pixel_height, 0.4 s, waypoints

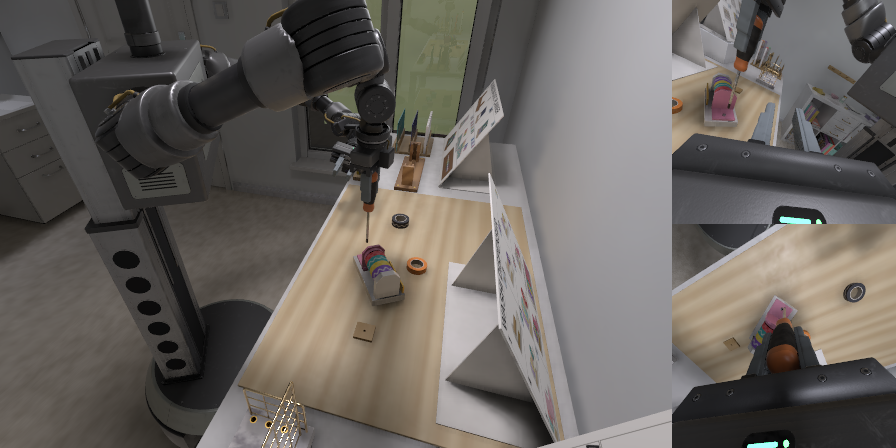R 67 421 704, -1 100 4, 49 -3 87, 29. L 7 457 860, -29 3 -96, -93 -25 27, 26. Base. Camera 641, -1 59 81, 100 2 0

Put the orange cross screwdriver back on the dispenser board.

R362182235514408493486 L341173184500500500500 B500500500
